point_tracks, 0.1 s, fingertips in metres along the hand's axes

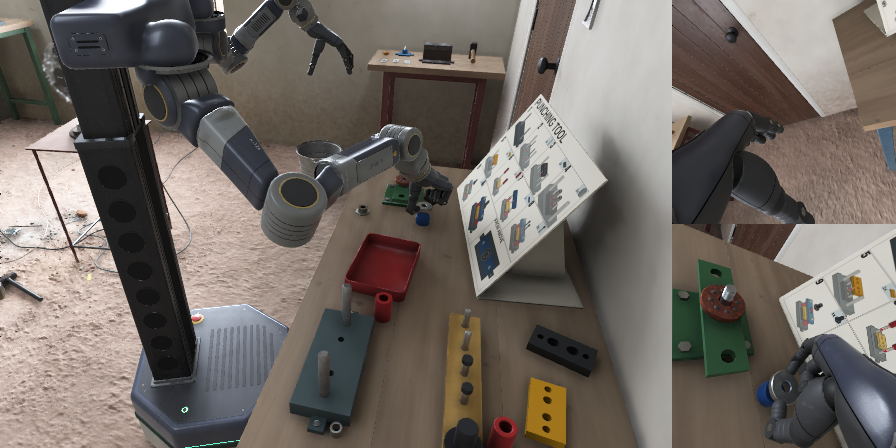R 209 -32 1077, 0 83 55, 81 -32 49, 20, tips 17 23 106, 17 71 108, 6 45 63, -10 44 56, -22 42 51. L -18 -456 1356, -1 83 55, -99 8 -13, 96, tips 15 12 123, 21 -106 124, 4 -106 125, -13 -107 122, -28 -104 102. Base. Camera 1425, 0 -83 -55
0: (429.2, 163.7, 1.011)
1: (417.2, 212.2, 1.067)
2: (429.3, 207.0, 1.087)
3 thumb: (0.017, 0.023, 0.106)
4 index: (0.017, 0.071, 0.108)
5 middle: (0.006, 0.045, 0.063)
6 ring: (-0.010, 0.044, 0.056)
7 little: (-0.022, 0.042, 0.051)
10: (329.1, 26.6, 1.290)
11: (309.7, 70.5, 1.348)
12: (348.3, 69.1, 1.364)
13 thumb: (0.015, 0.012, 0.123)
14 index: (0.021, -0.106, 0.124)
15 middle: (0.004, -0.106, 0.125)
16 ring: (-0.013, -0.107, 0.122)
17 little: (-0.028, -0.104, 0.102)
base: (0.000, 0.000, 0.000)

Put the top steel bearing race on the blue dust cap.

0: (428.9, 168.6, 1.016)
1: (419.3, 215.6, 1.077)
2: (426.8, 212.3, 1.089)
3 thumb: (0.017, 0.029, 0.104)
4 index: (0.018, 0.064, 0.106)
6 ring: (-0.010, 0.044, 0.055)
7 little: (-0.022, 0.041, 0.052)
